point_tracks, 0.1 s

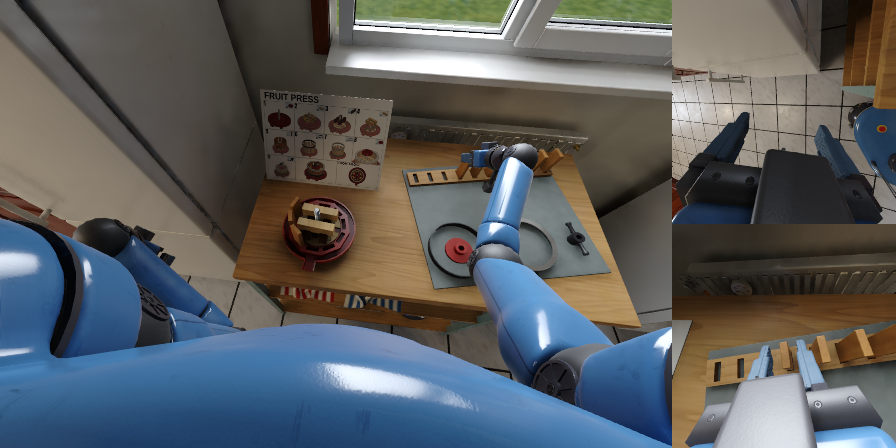R 457 -225 879, -6 -26 96, 100 -9 4, 36. L -476 71 663, -30 20 93, 87 46 18, 94. Base. Camera 785, 0 -48 -88
0: (492.8, 157.1, 0.764)
1: (461.9, 157.1, 0.878)
2: (477.9, 155.8, 0.881)
10: (127.6, 245.2, 0.551)
11: (170.4, 260.6, 0.674)
12: (125.8, 240.7, 0.653)
base: (0.000, 0.000, 0.000)

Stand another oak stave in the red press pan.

0: (490.6, 159.8, 0.774)
1: (460.2, 159.2, 0.888)
2: (476.1, 158.1, 0.891)
